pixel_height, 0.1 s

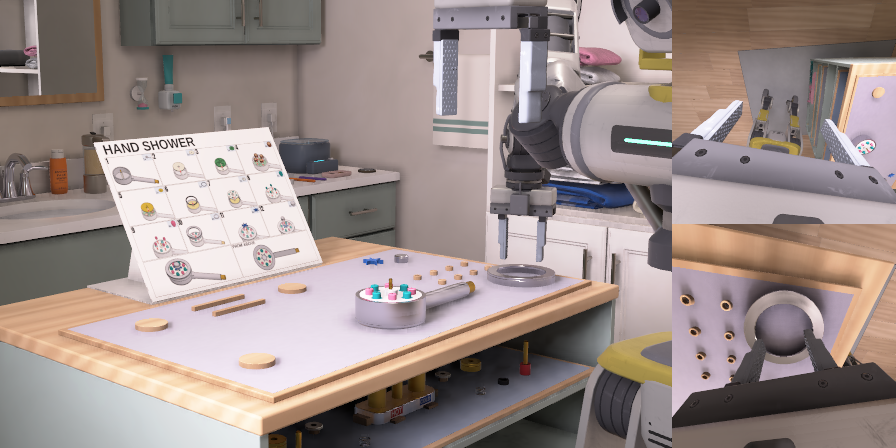R 336 384 1836, 0 100 0, 94 0 -35, 54. L 145 65 999, 0 100 0, -54 0 84, 110. Base. Camera 442, 0 18 98, 100 0 0

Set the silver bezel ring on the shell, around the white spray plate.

R520256052500501499500 L485106377 B500500500
